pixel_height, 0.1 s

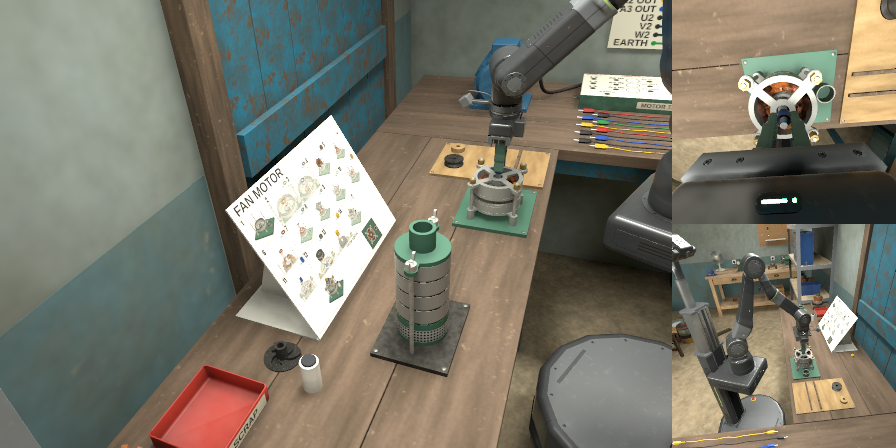R 327 590 1076, 0 100 0, 41 0 91, 18. Base. Camera 726, -5 56 83, 100 9 0

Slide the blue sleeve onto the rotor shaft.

R498169121500500500482 B500500500
